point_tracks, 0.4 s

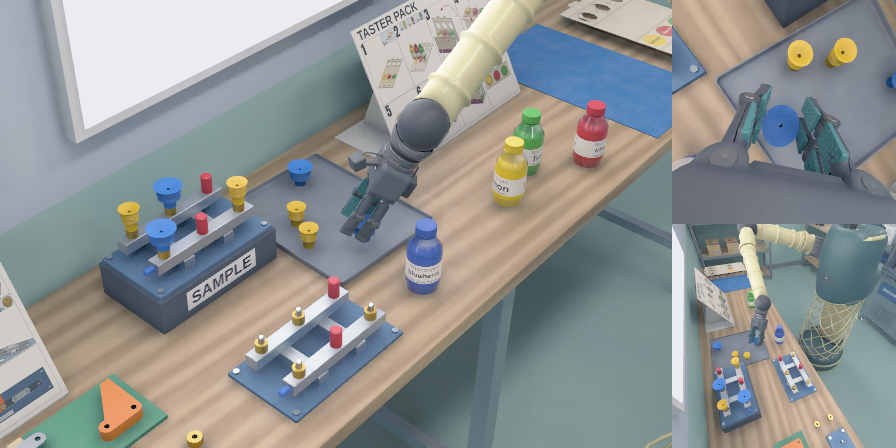R 39 -7 1849, -46 69 56, 4 -62 79, 42. Camera 1996, 0 -79 -61
0: (389.5, 171.5, 1.782)
1: (356.2, 230.0, 1.824)
2: (356.9, 208.8, 1.873)

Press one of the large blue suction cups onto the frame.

0: (381.3, 168.4, 1.734)
1: (347.8, 229.0, 1.776)
2: (347.9, 207.7, 1.824)
